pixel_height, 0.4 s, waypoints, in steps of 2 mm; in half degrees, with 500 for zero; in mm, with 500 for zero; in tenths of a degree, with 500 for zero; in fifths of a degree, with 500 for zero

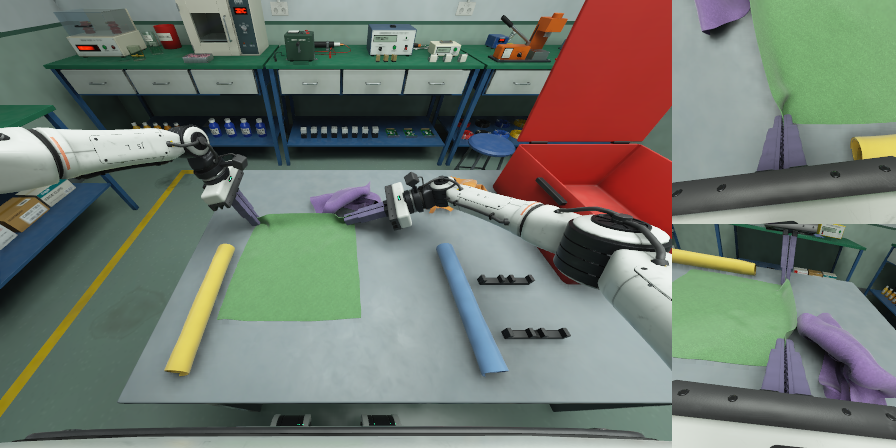R 38 476 447, -90 44 5, 5 -2 100, 2. L -237 480 446, 26 96 4, 1 4 -100, 2. Base. Head 0 48. Camera 1300, 0 74 67, 100 0 0

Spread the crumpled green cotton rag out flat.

R349218413500500500498 L253219412500500500498 B500500500
